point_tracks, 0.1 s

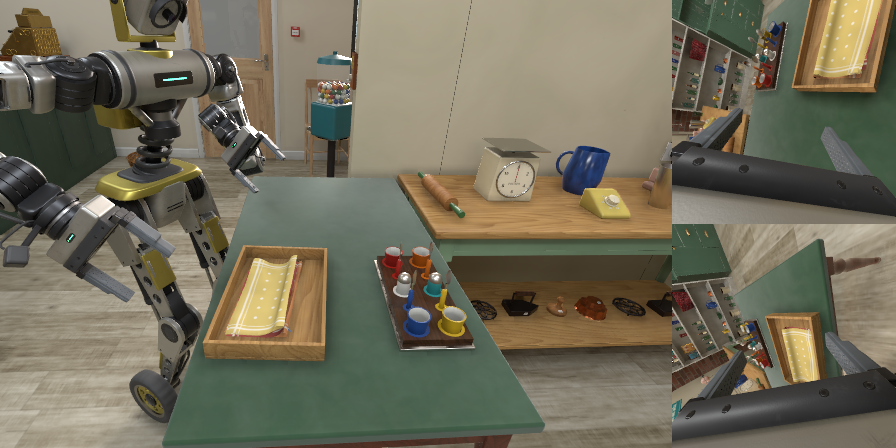R -302 75 576, 71 63 33, -71 63 33, 110. L -184 -136 974, 70 71 -5, -66 67 35, 110. Base. Camera 543, 4 -89 -46
0: (71.6, 223.1, 0.536)
1: (166.4, 245.7, 0.555)
2: (122.1, 294.1, 0.597)
10: (234.9, 140.5, 0.980)
11: (251.8, 189.2, 0.997)
12: (280.6, 154.1, 0.952)
base: (0.000, 0.000, 0.000)

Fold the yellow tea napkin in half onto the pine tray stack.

0: (69.0, 222.2, 0.535)
1: (164.4, 244.3, 0.553)
2: (120.3, 293.5, 0.595)
10: (235.0, 139.3, 0.981)
11: (252.2, 187.8, 0.998)
12: (280.8, 152.5, 0.953)
